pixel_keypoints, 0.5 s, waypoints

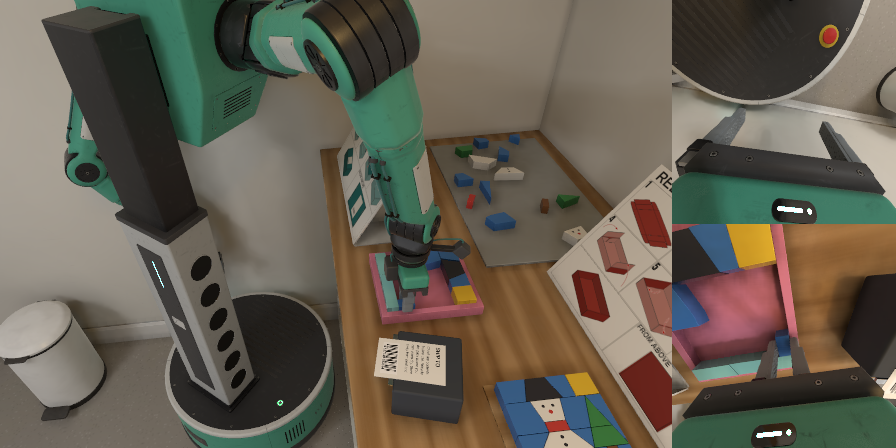R 140 153 895, 4 78 63, 9 62 -78, 18. L -466 174 1597, 5 78 63, -99 11 -6, 110. Base. Camera 1593, -5 -77 -63

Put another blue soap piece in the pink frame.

R573547500566598506572629494 L361534500 B500500500
